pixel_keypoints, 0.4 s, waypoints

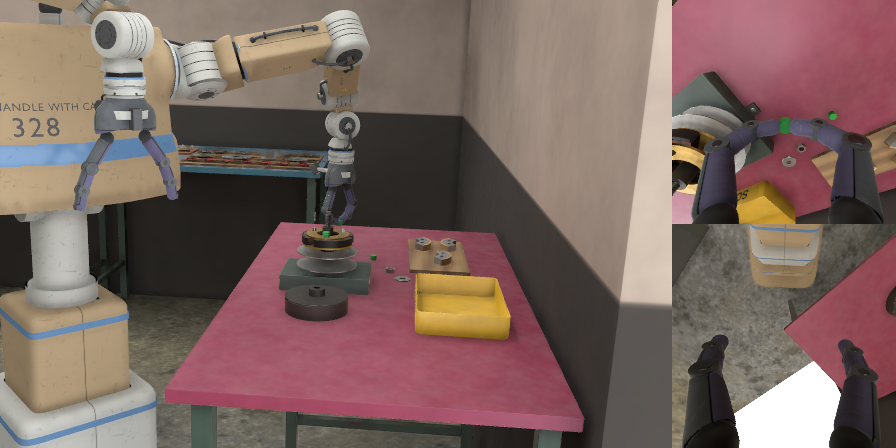R -314 -43 1133, -3 97 24, 76 -13 64, 126, tips 0 -74 146, 0 74 147. L 6 2 1764, -4 97 23, 57 -16 80, 9, tips 0 14 130, 0 -11 131. Base. Camera 513, 3 -97 -23

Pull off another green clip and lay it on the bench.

R291337501247464501336449501 L511464538512535536508537540t500489493i500517488 B500500500
